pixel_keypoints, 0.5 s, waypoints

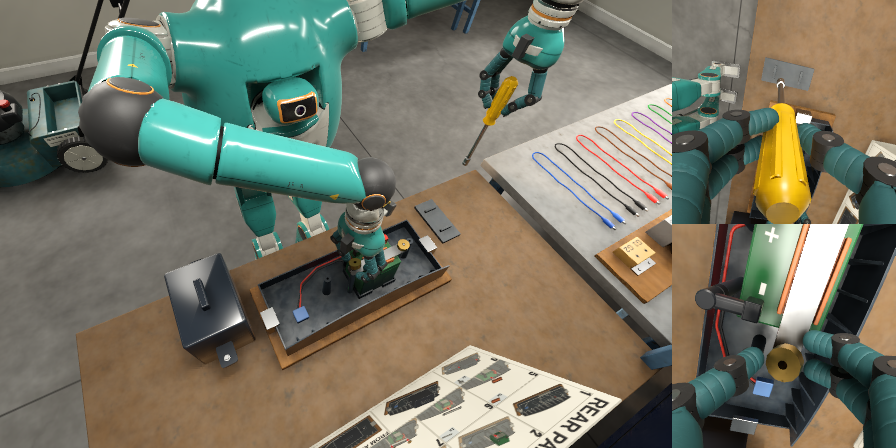R 38 77 660, -4 57 82, 74 57 -36, 28, tips 0 -23 146, 12 22 146, -12 22 146. L 308 -225 627, -6 55 83, 61 68 -41, 13, tips 0 16 145, 12 -12 145, -12 -16 146. Base. Camera 742, 6 -55 -83

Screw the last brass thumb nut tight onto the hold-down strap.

R523512493505566473529551521t500500500i500500500m500500500 L698223499666323504658315495t500480491i500511495m500520491 B500500500
